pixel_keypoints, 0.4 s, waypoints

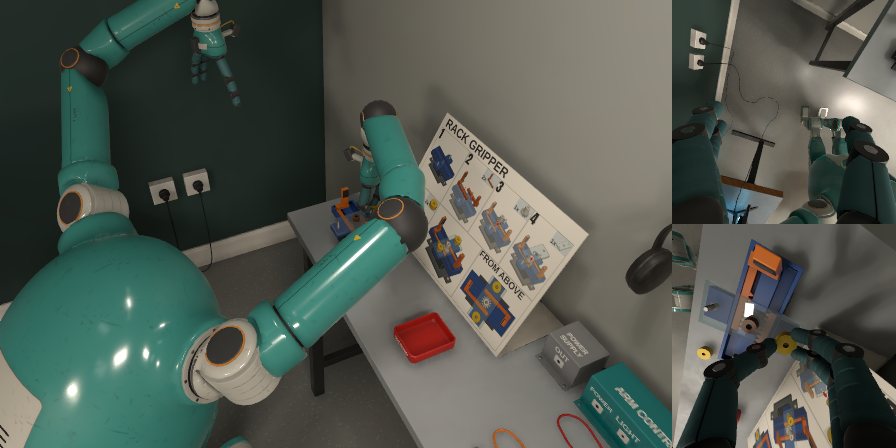R 85 -35 1306, 0 74 68, 60 -54 59, 14, tips 0 -16 145, 12 15 146, -12 14 146. L -275 -314 1342, 1 74 68, 69 49 -54, 126, tips 0 75 145, 12 -74 147, -12 -74 147. Base. Camera 946, 0 -74 -68

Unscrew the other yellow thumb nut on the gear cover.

R540410499538479501536469497t500516494i500489496m500490496 L373221499400313499363278499 B499500500
